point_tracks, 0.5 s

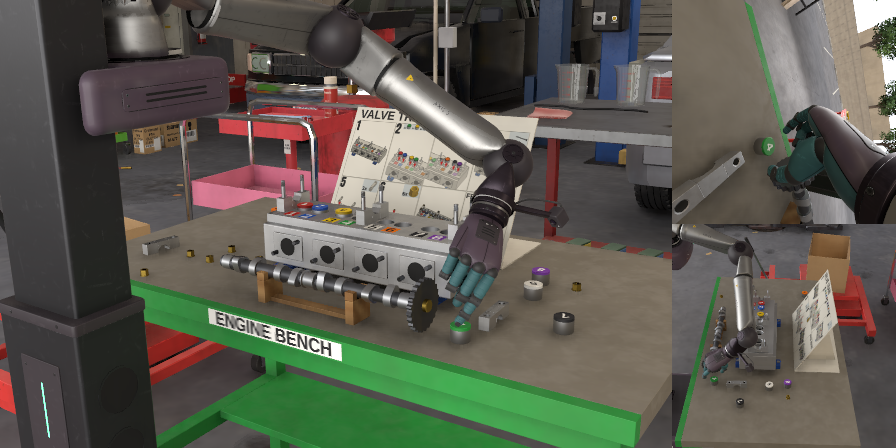R 184 124 1192, -40 87 29, -11 27 -96, 38, tips 15 10 124, 15 83 126, 6 43 74, -10 40 66, -21 39 60. Base. Camera 499, -3 -96 -27
0: (496.4, 236.8, 1.157)
1: (458.6, 299.9, 1.220)
2: (460.3, 314.4, 1.164)
3: (0.015, 0.010, 0.124)
4: (0.015, 0.083, 0.126)
5: (0.006, 0.043, 0.074)
6: (-0.010, 0.040, 0.066)
7: (-0.021, 0.039, 0.060)
base: (0.000, 0.000, 0.000)

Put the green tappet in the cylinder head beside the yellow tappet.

0: (497.2, 253.7, 1.163)
1: (459.6, 316.7, 1.222)
2: (461.0, 329.6, 1.174)
3: (0.015, 0.015, 0.124)
4: (0.015, 0.077, 0.125)
